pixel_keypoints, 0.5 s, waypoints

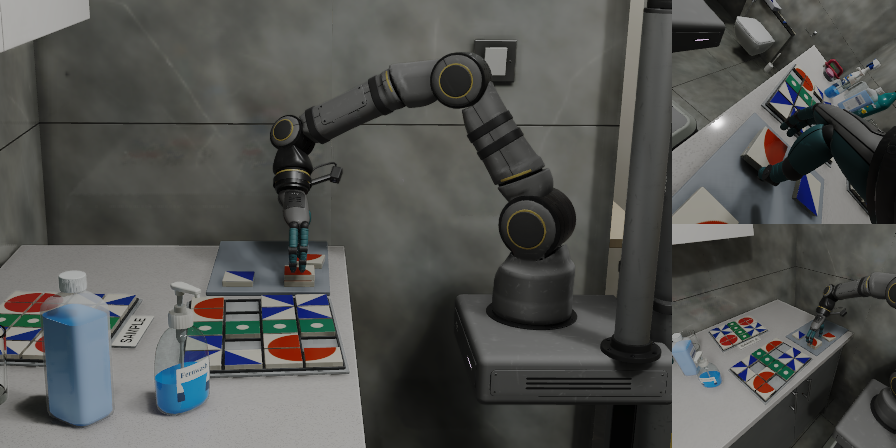R -62 59 1721, -1 96 27, 1 27 -96, 60, tips 13 3 104, 18 75 105, 3 75 105. Base. Camera 1490, 1 -96 -27

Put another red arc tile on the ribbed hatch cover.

R462463503463553505463576502t500500500i500500500m500501500 B500500500
